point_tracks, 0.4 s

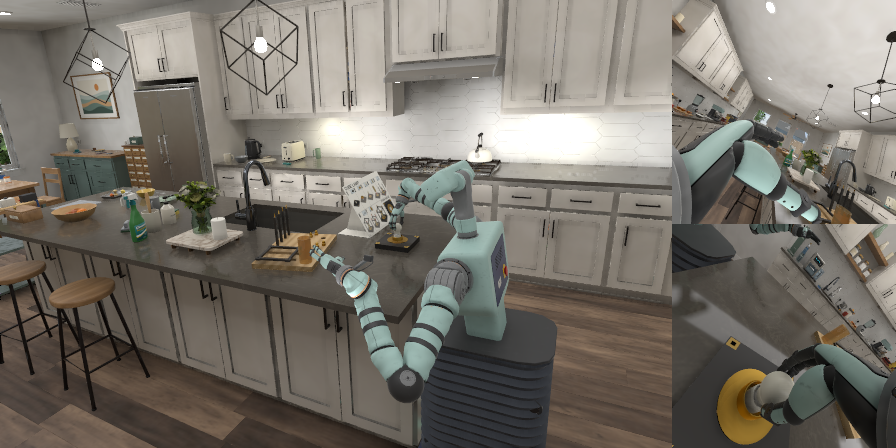R 300 12 2117, 5 95 31, -72 25 -65, 42, tips 13 13 105, 20 67 105, 6 68 105. L -24 95 1399, -7 -25 97, 93 33 15, 81, tips 13 10 103, 18 -89 104, 3 -89 105. Base. Camera 786, -6 -95 -31
0: (396.4, 201.8, 2.080)
1: (400.5, 224.0, 2.137)
2: (392.6, 227.2, 2.097)
3: (0.013, 0.013, 0.105)
4: (0.020, 0.067, 0.105)
5: (0.006, 0.068, 0.105)
10: (329.6, 265.4, 1.283)
11: (342.0, 257.6, 1.407)
12: (312.9, 247.6, 1.391)
13: (0.013, 0.010, 0.103)
14: (0.018, -0.089, 0.104)
15: (0.003, -0.089, 0.105)
base: (0.000, 0.000, 0.000)

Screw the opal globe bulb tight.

0: (396.4, 201.9, 2.080)
1: (401.2, 225.3, 2.118)
2: (392.4, 226.0, 2.116)
3: (0.014, 0.029, 0.101)
4: (0.019, 0.058, 0.104)
5: (0.005, 0.058, 0.103)
10: (329.6, 265.4, 1.283)
11: (342.0, 257.6, 1.407)
12: (312.8, 247.6, 1.391)
